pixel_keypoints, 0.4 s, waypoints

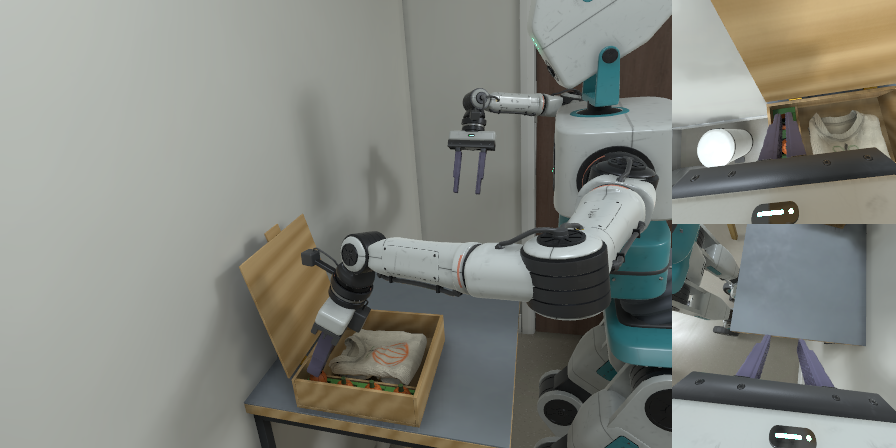R 377 -100 1397, -11 99 -2, -92 -9 39, 50. L -34 256 878, -31 82 48, 36 -36 86, 7. Base. Camera 609, -14 -93 -34

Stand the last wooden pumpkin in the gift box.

R633386500 L501641502483707499478718505 B500500500
